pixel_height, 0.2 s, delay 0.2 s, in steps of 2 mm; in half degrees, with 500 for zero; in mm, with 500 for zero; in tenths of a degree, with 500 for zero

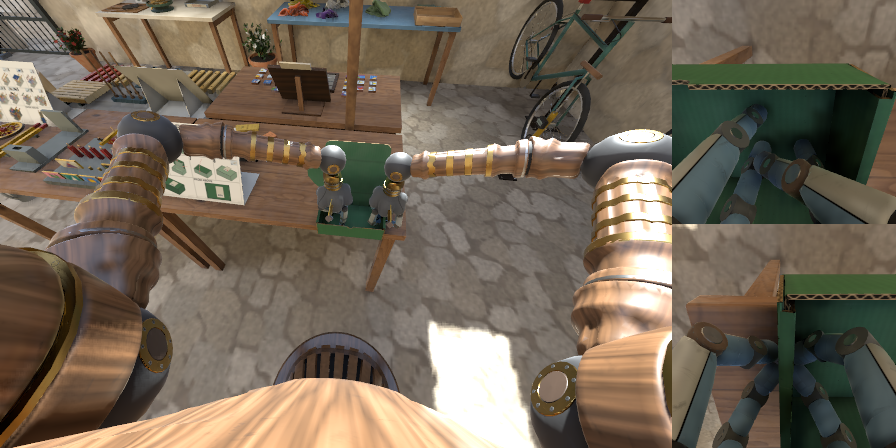R 181 716 510, 1 100 7, -62 -5 78, 18, tips 0 -20 171, 18 1 171, 2 18 171, -14 -2 169. L -2 710 520, 4 100 2, -79 4 -61, 0, tips 0 -28 160, 33 -6 190, -1 -36 190, -31 -1 190. Base. Camera 1542, 0 83 56, 100 0 0

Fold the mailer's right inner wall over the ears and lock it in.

R381218413500500500482t500507498i486499493m498486493r511502495 L334218409497499500500t500498499i503500500m500502500r491512502 B500500500
